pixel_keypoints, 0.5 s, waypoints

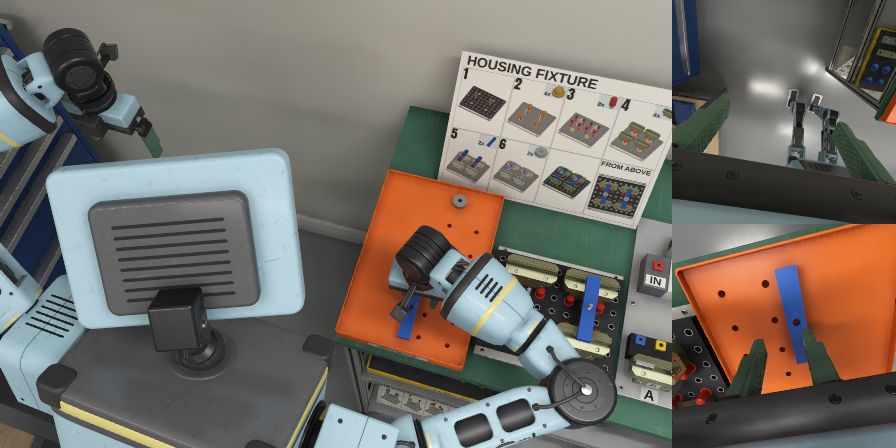R 161 141 1270, 9 45 89, -95 -22 21, 39. L -361 -142 1152, 8 45 89, 93 28 -22, 110. Base. Camera 1294, -8 -45 -89

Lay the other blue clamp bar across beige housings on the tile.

R575583524588622523559611522 L262312500323390500258362500 B499500500
